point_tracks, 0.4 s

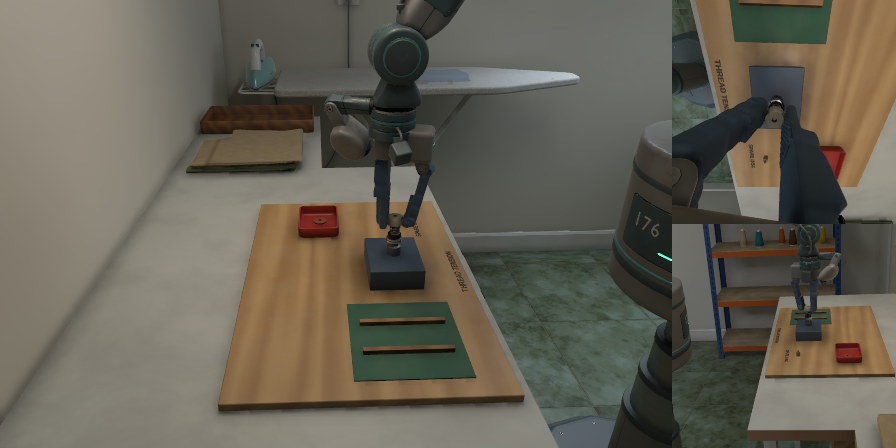R 81 -9 829, -1 90 44, -97 -11 20, 22. Camera 472, -1 -89 -45
0: (391.1, 143.4, 0.775)
1: (400.4, 218.9, 0.824)
2: (373.5, 216.0, 0.833)

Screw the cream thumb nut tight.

0: (394.5, 141.7, 0.783)
1: (394.0, 217.6, 0.829)
2: (387.0, 212.6, 0.845)
